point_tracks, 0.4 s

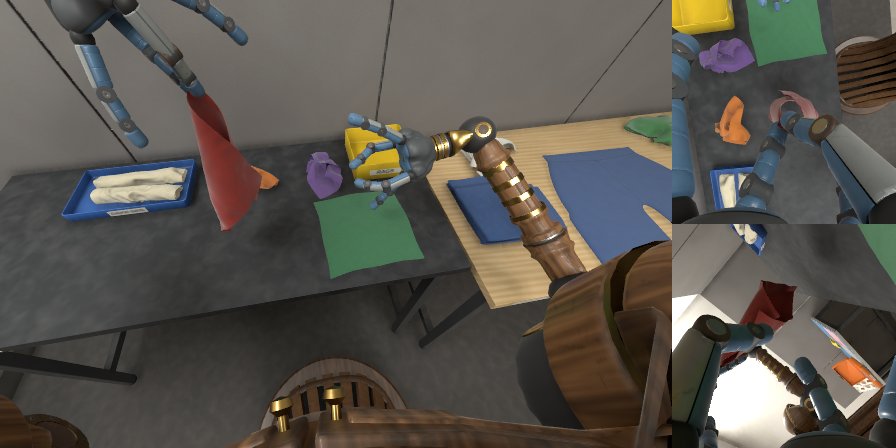R 56 -125 632, -95 29 11, 18 80 -57, 40, tips 0 -30 179, 146 0 157, 0 30 179, -146 0 157. L -231 -221 411, 42 48 78, 68 40 -61, 0, tips 0 8 181, 115 0 177, -2 -9 183, -116 0 177. Base. Head -10 54. Camera 649, 0 -58 -81
0: (406.2, 156.2, 0.619)
1: (355.2, 163.6, 0.650)
2: (360.7, 180.5, 0.615)
3: (0.000, -0.030, 0.179)
4: (0.146, 0.000, 0.157)
5: (0.000, 0.030, 0.179)
6: (-0.146, 0.000, 0.157)
10: (106.2, -3.5, 0.318)
11: (191.6, 84.2, 0.405)
12: (187.4, 83.3, 0.417)
13: (0.000, 0.008, 0.181)
14: (0.115, 0.000, 0.177)
15: (-0.002, -0.009, 0.183)
16: (-0.116, 0.000, 0.177)
base: (0.000, 0.000, 0.000)
head: (-0.172, 0.942)

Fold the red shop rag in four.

0: (406.4, 156.4, 0.619)
1: (355.3, 163.8, 0.649)
2: (360.9, 180.8, 0.614)
3: (0.000, -0.029, 0.179)
4: (0.146, 0.000, 0.158)
5: (0.000, 0.031, 0.179)
10: (106.3, -3.5, 0.317)
11: (190.8, 85.3, 0.404)
12: (188.8, 82.2, 0.417)
13: (0.000, -0.009, 0.171)
14: (0.116, 0.000, 0.177)
15: (0.000, 0.019, 0.168)
